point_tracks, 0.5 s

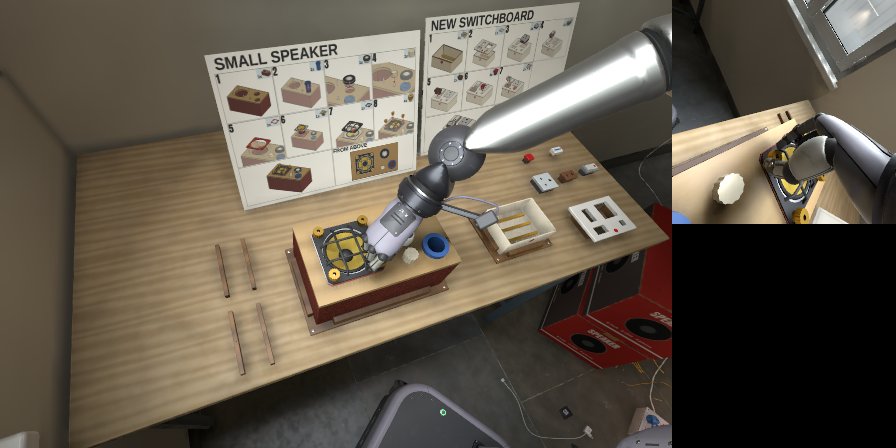R 72 59 541, -9 50 86, -75 53 -39, 10, tips 15 23 104, 13 55 105, 6 37 54, -8 36 49. Base. Camera 630, 9 -52 -85
0: (399.5, 221.5, 0.438)
1: (386.9, 254.4, 0.547)
2: (373.5, 265.3, 0.535)
3: (0.015, 0.023, 0.104)
4: (0.013, 0.055, 0.105)
5: (0.006, 0.037, 0.054)
6: (-0.008, 0.036, 0.049)
base: (0.000, 0.000, 0.000)

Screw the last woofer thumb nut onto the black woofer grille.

0: (398.8, 219.1, 0.441)
1: (375.9, 250.8, 0.549)
2: (383.4, 266.4, 0.536)
3: (0.013, 0.025, 0.104)
6: (-0.008, 0.036, 0.048)
